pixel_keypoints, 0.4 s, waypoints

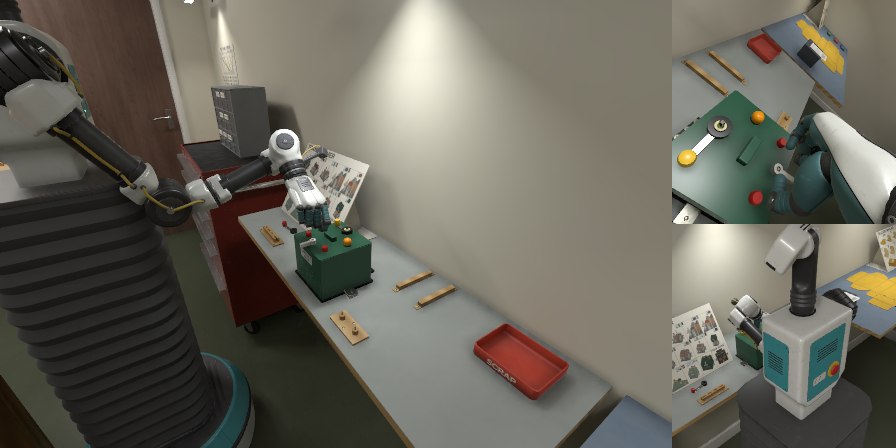R -53 13 805, 2 89 45, 58 35 -74, 21, tips 17 22 106, 17 72 108, 6 43 74, -10 40 65, -21 39 60. Base. Camera 1333, -3 -90 -44

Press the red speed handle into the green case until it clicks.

R476440501t500500500i500501500m500500500r500500501l500500499 B495488529
